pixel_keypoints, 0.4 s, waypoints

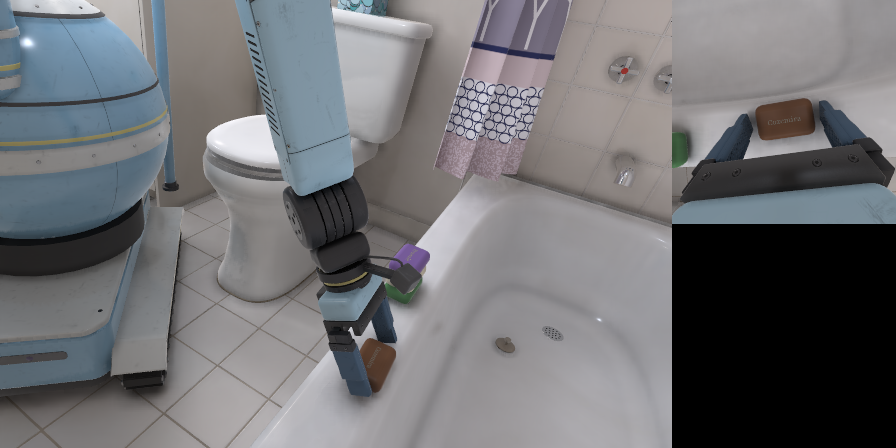R 51 184 545, 29 91 29, -43 40 -81, 94. Camera 824, 14 -86 -50

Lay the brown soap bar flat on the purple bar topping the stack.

R512584500544677463528721543
